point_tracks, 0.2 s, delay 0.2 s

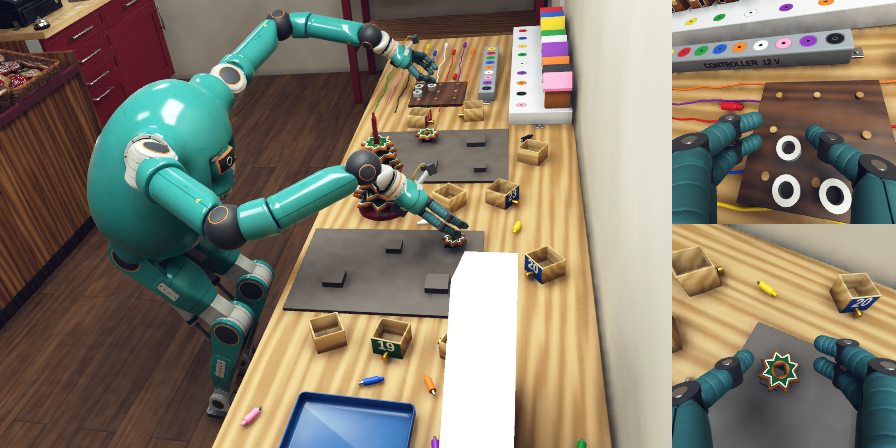R 247 -5 1369, 82 46 35, 16 39 -90, 55, tips 0 -37 145, 12 36 146, -12 36 147. L 304 -479 2071, 85 42 32, -12 74 -67, 39, tips 0 29 146, 12 -28 146, -12 -28 146. Base. Camera 866, -14 -82 -56
0: (407.4, 193.7, 1.327)
1: (446.1, 213.7, 1.403)
2: (457.8, 227.6, 1.335)
3: (0.000, -0.037, 0.145)
4: (0.012, 0.036, 0.146)
5: (-0.012, 0.036, 0.147)
10: (399.6, 54.3, 2.033)
11: (430.1, 78.7, 2.051)
12: (430.4, 67.9, 2.091)
13: (0.000, 0.029, 0.146)
14: (0.012, -0.028, 0.146)
15: (-0.012, -0.028, 0.146)
base: (0.000, 0.000, 0.000)

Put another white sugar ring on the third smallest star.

0: (407.4, 193.7, 1.327)
1: (446.0, 213.6, 1.403)
2: (457.8, 227.6, 1.335)
10: (399.6, 55.8, 2.035)
11: (430.1, 80.2, 2.054)
12: (430.4, 69.3, 2.093)
